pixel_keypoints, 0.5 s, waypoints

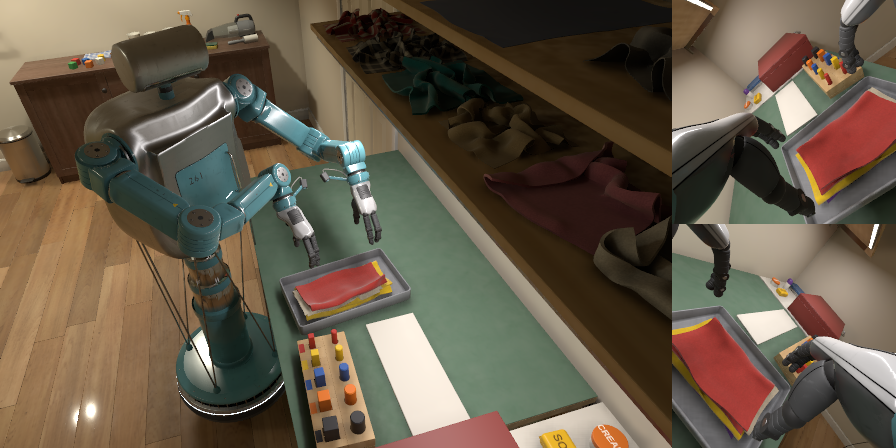R -84 79 1330, 6 80 60, 53 49 -70, 88, tips 15 -4 125, 21 99 125, 4 98 125. L 83 16 1395, 6 80 60, -42 -52 74, 88, tips 15 4 125, 21 -100 126, 4 -98 126. Base. Camera 1033, -6 -80 -60

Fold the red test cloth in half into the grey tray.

R452470489446509490469537490t500492499i500507499m500508500 L510423521502461520524488521t500508498i500494499m500492500 B500500500
